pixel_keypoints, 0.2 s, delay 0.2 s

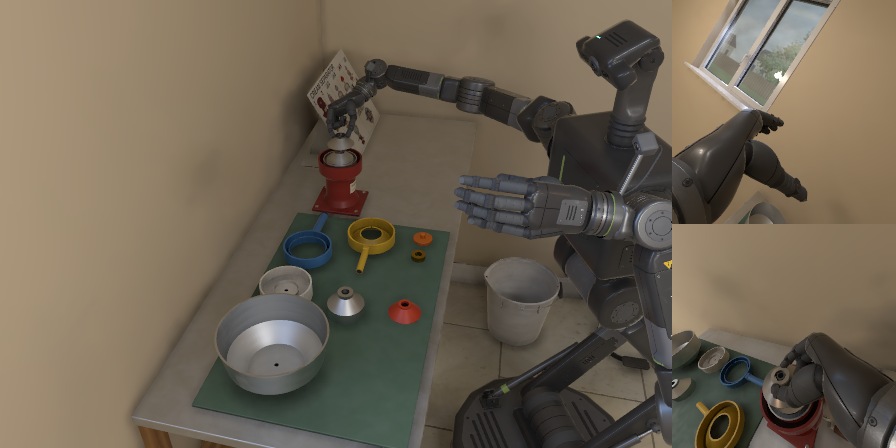R 13 -264 1781, -3 97 -24, -100 -1 9, 15, tips 15 26 125, 15 68 126, 7 44 67, -10 42 60, -22 40 55. L 211 -59 858, -76 -27 59, 64 -13 76, 96, tips 15 12 123, 21 -106 124, 4 -106 125, -13 -107 122, -28 -104 102. Base. Camera 1064, -3 -81 -59

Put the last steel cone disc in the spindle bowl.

R504309501506365501499366501t501505500i501494499m500500499r500500500l500500500 L732469500666432500629441500 B500500500
